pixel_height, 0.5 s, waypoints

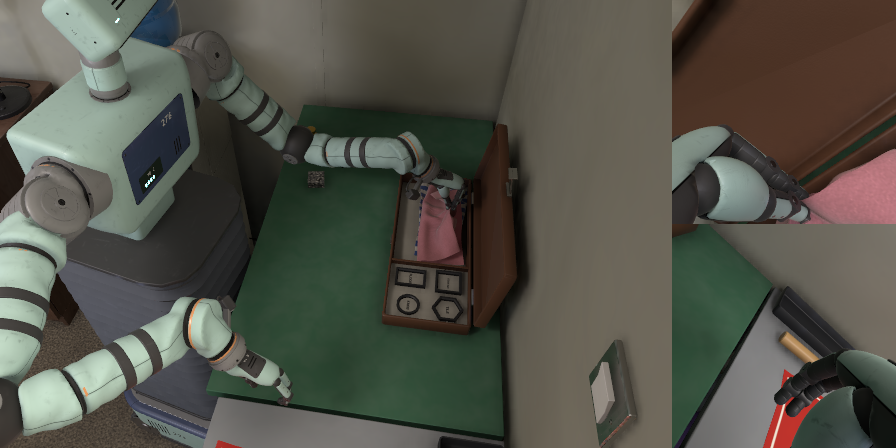R -133 903 423, 0 100 0, 92 0 -39, 44, tips 13 11 104, 18 68 105, 3 68 105. L 256 937 895, 14 99 1, -99 14 -9, 0, tips 13 -35 106, 19 -42 106, 5 -44 107. Base. Camera 1025, -1 75 67, 100 2 0

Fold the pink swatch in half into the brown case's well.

R267388122t500500500i501500500 L450206079499514484500t503467484i496521489m499513493 B500500500
